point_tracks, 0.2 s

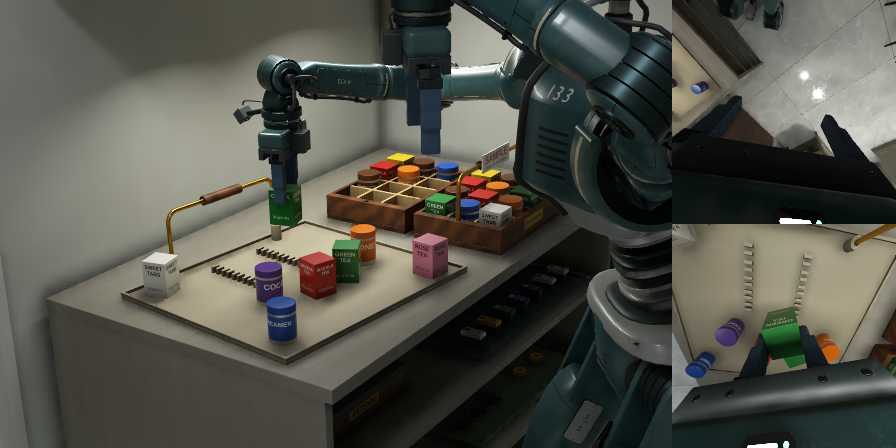R -87 -55 1956, 4 94 34, 34 -33 88, 41. L 98 -108 1269, 3 94 35, 7 34 -94, 110. Base. Camera 776, -3 -94 -35
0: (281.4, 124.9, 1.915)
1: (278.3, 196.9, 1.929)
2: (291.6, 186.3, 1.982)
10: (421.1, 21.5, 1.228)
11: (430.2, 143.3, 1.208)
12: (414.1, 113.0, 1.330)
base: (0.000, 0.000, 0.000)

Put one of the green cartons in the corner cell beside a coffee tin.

0: (294.4, 116.0, 1.964)
1: (292.1, 185.5, 1.983)
2: (304.0, 176.8, 2.028)
10: (421.3, 21.5, 1.228)
11: (430.3, 143.2, 1.208)
12: (414.1, 113.0, 1.330)
